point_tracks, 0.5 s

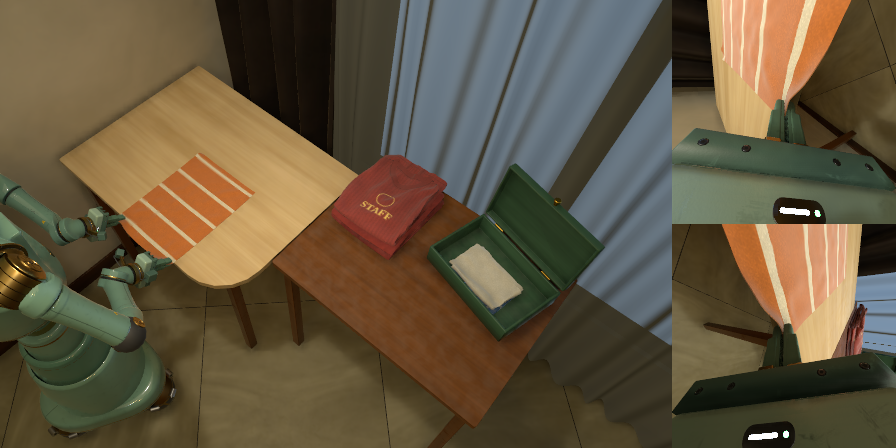R -566 128 1811, 53 -20 83, 39 -80 -45, 2. L -757 -18 1900, 53 -21 82, -39 80 45, 2. Base. Camera 1615, 2 -54 -84
0: (136.4, 271.2, 1.712)
1: (165.3, 263.8, 1.816)
2: (166.9, 258.8, 1.806)
10: (88.8, 225.1, 1.801)
11: (119.0, 220.5, 1.905)
12: (120.3, 215.4, 1.895)
base: (0.000, 0.000, 0.000)

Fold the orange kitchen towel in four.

0: (135.4, 264.8, 1.693)
1: (163.4, 259.9, 1.800)
2: (165.4, 255.2, 1.793)
10: (86.9, 218.5, 1.783)
11: (116.5, 216.8, 1.890)
12: (118.2, 212.0, 1.883)
